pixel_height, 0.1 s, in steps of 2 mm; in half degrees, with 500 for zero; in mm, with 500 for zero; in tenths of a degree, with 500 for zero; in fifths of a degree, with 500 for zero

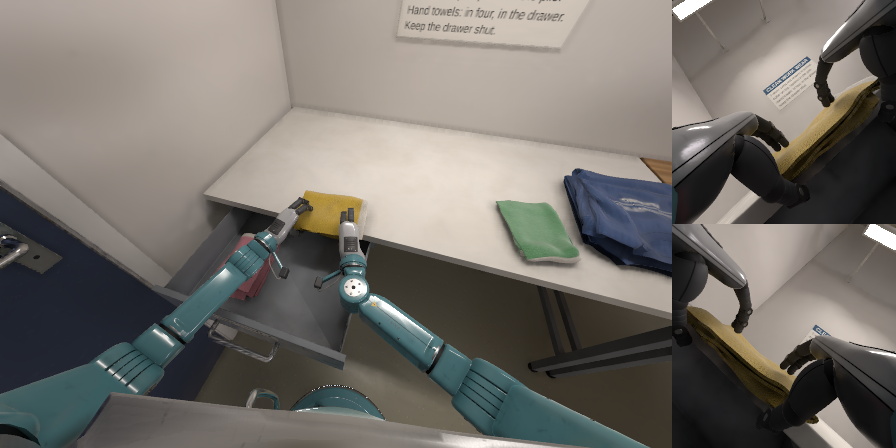R 30 518 419, 2 61 79, 1 -79 61, 71, tips 15 2 125, 21 87 125, 4 89 126. L -96 520 457, 41 62 67, -32 79 -53, 63, tips 15 -7 124, 21 -82 125, 4 -87 125. Base. Head 5 50. Camera 1350, 0 77 64, 100 0 0

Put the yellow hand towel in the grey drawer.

R345227416500500500493t500503500i500495500m500495500 L304218416500500500491t500495500i500505500m500505500 B500500500
